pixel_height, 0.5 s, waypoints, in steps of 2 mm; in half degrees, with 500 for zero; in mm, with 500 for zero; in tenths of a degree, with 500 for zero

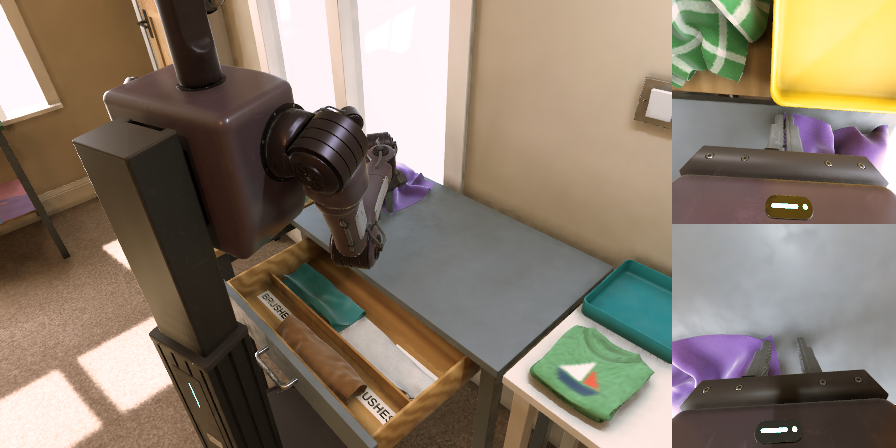R 56 799 1127, 2 100 1, -79 3 -62, 36. L -12 800 1297, 3 100 2, 78 -4 62, 2. Base. Camera 1613, -6 59 80, 100 10 0

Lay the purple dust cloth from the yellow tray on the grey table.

R381214405500500501499 L356182405500501500502 B500500500
